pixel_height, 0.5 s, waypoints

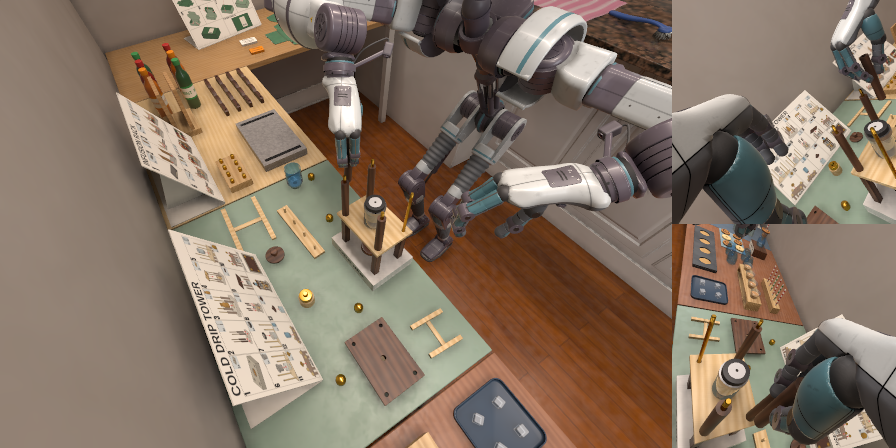R 10 514 557, 0 100 0, -7 0 -100, 9, tips 22 41 153, 34 71 155, 9 69 154. L 240 467 319, -34 94 -1, 94 34 1, 69, tips 21 -13 153, 29 -103 155, 5 -103 155. Base. Camera 861, -3 82 58, 100 4 0

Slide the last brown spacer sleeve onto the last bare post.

R418163408500500500491t501512497i498492497m500496498 L482224394500500500501t500500500i500500500m500500500 B500500500
